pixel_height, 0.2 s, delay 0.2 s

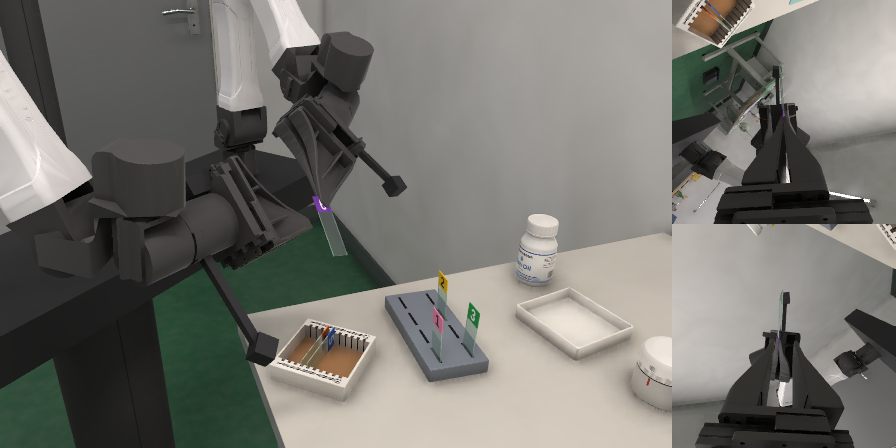R -42 290 579, 58 5 81, -65 63 43, 22. L -11 276 636, -25 23 -94, 70 -63 -34, 0. Camera 457, 0 44 90, 100 -1 0

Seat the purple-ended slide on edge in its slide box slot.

R319229163500485500494 L324198181
